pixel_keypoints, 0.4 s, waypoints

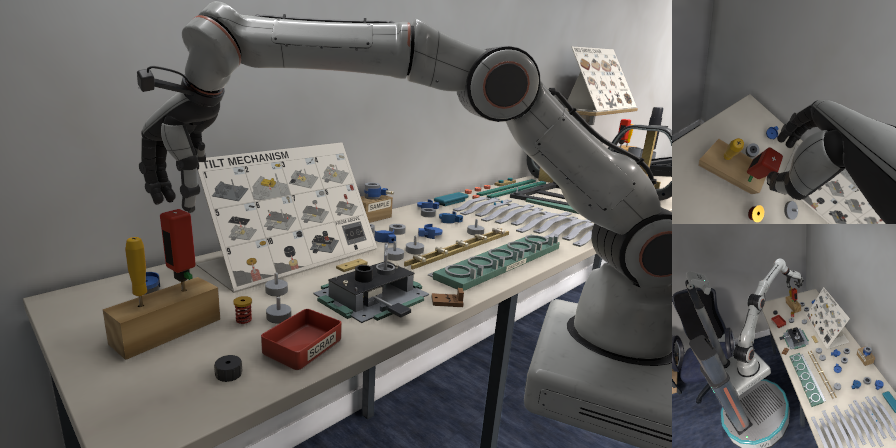R -286 -49 851, -1 95 32, -74 -22 64, 60, tips 21 26 177, 33 107 178, 9 107 178, -14 57 94, -31 56 84. Base. Camera 476, 1 -95 -31

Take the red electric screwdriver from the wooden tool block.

R336415523356520522331503524t500500500i501500500r500500499l500500500 B500500500
